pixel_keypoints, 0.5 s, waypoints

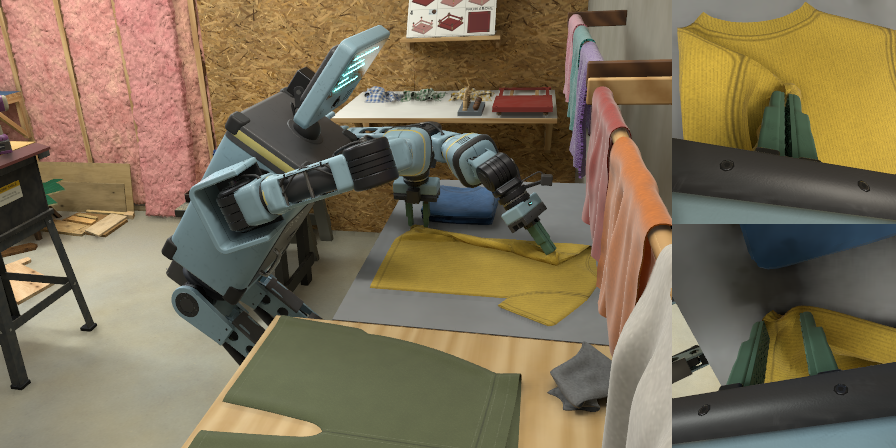R 216 -7 1688, 11 85 51, 94 8 -34, 30. L 482 54 1465, 55 83 -8, -61 34 -71, 2. Base. Camera 1512, -7 -92 -38

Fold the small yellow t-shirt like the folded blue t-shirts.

R577418497571478498589484488 L680468500707537498713530502 B500500500
